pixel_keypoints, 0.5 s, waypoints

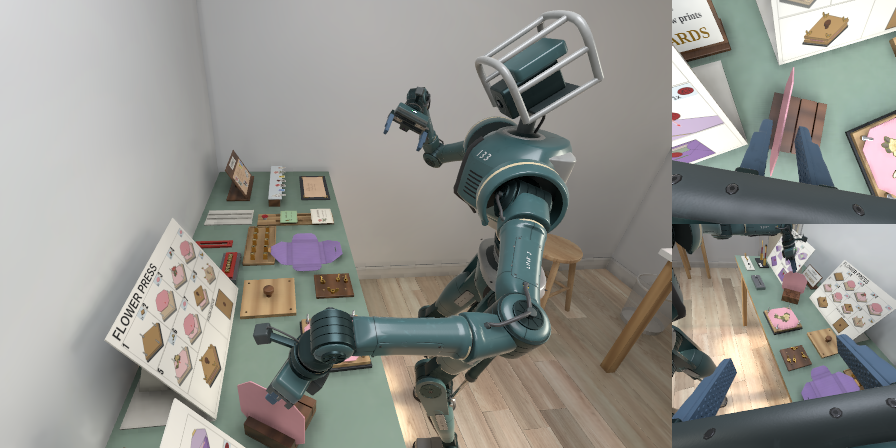R 216 -275 1126, -34 81 -48, -89 -43 -11, 110. L -104 296 630, -47 65 60, 41 -44 80, 26. Base. Camera 754, 5 -86 -51

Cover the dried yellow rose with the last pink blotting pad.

R574335500 L463713534443737529429768531 B500500500
